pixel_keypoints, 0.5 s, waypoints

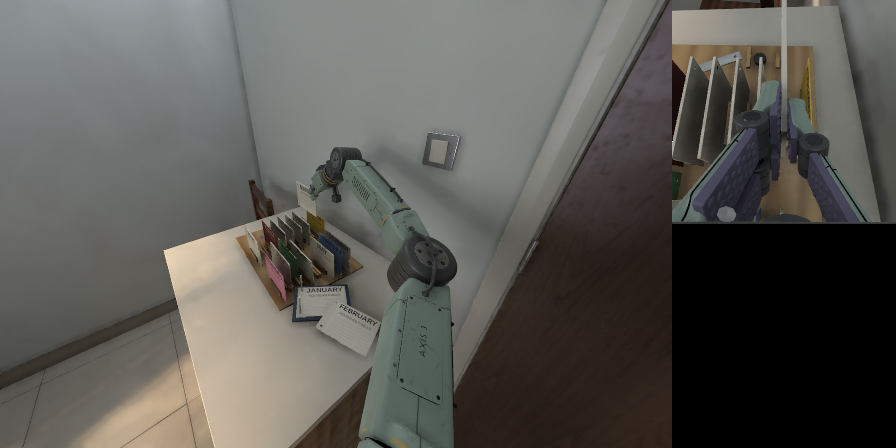R -81 -114 833, -44 26 86, 81 -30 51, 3. Base. Camera 553, 0 -87 -50

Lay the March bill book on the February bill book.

R524465310494485303496487301 B500500500
